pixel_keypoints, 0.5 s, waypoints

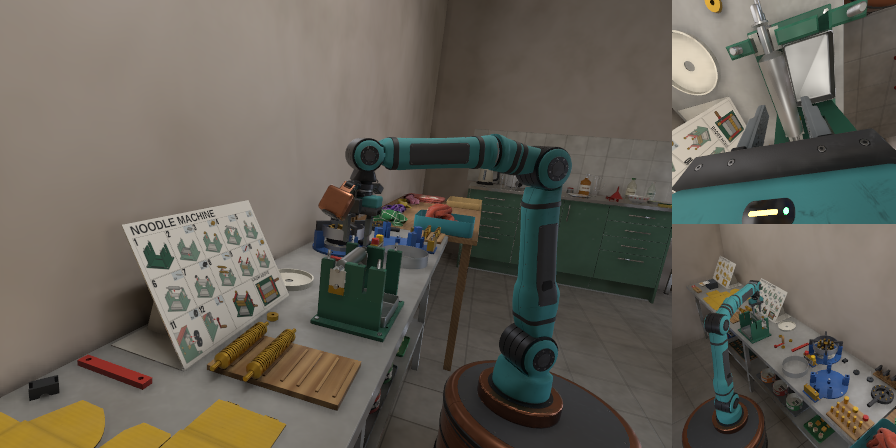R 54 40 1033, -8 97 21, 91 16 -38, 46. Base. Camera 455, 8 -97 -21

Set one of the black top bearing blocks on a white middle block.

R544402598536461609545465578 B500500500
